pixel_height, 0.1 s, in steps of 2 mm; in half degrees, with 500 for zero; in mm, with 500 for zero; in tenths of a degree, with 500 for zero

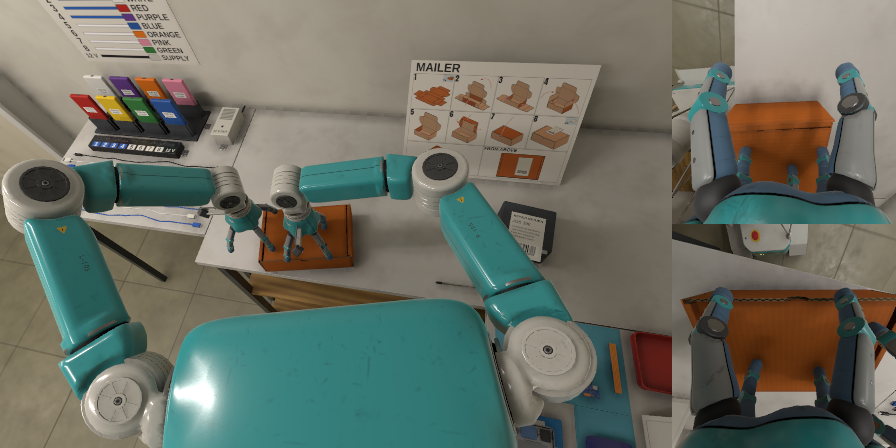R -169 804 401, 0 100 -5, -71 3 70, 125, tips 0 -72 123, 71 0 124, 0 66 126, -50 0 129. L -314 800 434, -7 99 8, -70 -11 70, 126, tips 0 73 123, 73 0 123, 0 -73 123, -73 0 123. Base. Camera 1653, -11 87 48, 99 13 0

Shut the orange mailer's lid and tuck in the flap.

R308239423499500500501t500500500i501500499m500506498r485500497 L253230423500500500500t500500500i500500500m500500499r500500500 B500500500
